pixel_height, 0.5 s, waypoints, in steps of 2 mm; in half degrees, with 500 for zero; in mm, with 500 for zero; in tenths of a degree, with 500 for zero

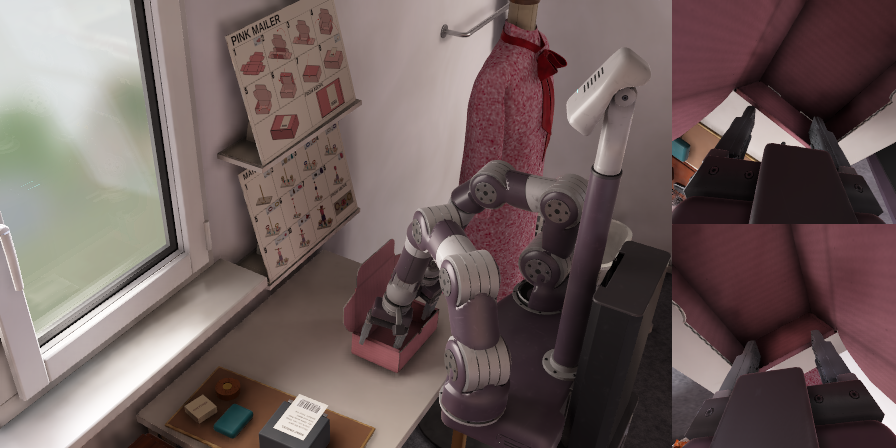R 207 1334 1619, -13 96 26, -69 -28 67, 70. L 102 1323 1457, -27 96 4, 95 27 -15, 74. Base. Camera 2151, 0 55 83, 100 0 0

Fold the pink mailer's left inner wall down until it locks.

R415306404497498498499 L377346409504486498499 B500500500
